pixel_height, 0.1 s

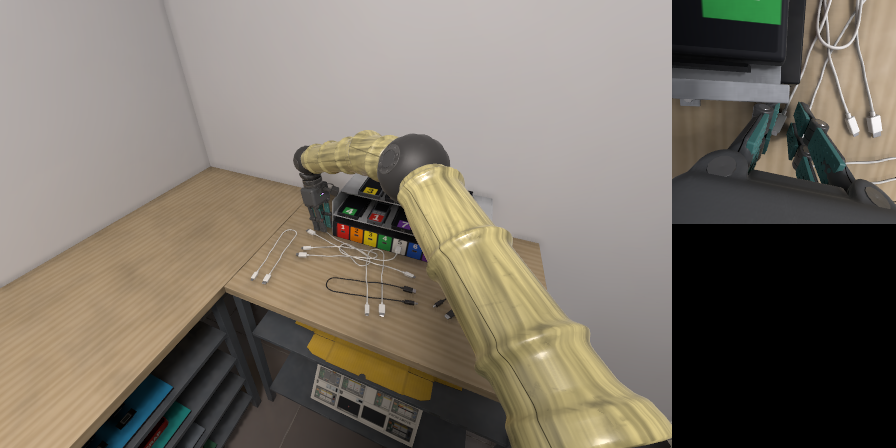R -45 615 796, 18 97 -15, -60 -1 -80, 21. Base. Head 1 38. Camera 648, 0 61 79, 100 0 0

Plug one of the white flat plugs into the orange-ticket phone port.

R322224026493500491500 B500500500
